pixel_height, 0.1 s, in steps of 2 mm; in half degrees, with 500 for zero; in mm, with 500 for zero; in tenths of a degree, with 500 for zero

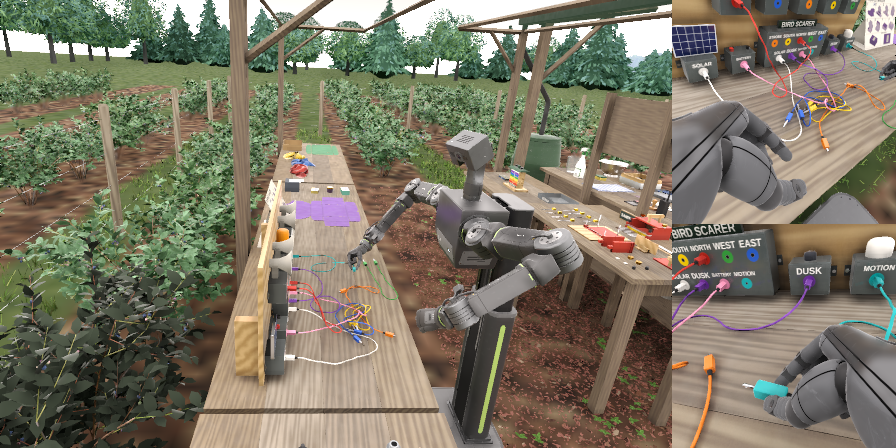R 131 886 1798, 0 69 -72, -100 4 3, 2, tips 13 29 104, 13 50 105, 5 38 52, -8 35 48, -18 34 43. L 321 718 1126, 32 66 68, 95 -18 -27, 11, tips 12 -23 105, 13 -56 105, 5 -37 62, -8 -34 56, -18 -33 50. Base. Camera 1739, 2 35 94, 100 -5 0

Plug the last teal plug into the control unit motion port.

R349264438483522486498t501512495i502488496m500500500r499501499l500501500 L429319511500500500499t500500500i500501500m500500500r500500499l500500500 B500500500
